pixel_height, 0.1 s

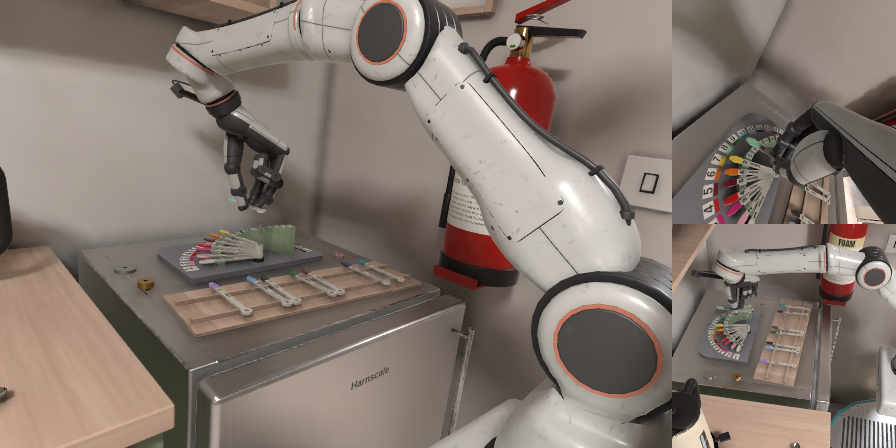R -159 188 895, 0 100 -2, 74 1 67, 5, tips 21 53 177, 34 79 178, 9 79 178, -14 60 80, -31 59 73. Base. Camera 321, 3 24 97, 99 -11 0

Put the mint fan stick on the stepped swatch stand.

R249204122502499501495t502512496i499495498m500494497r500500500l501500500 B500500500
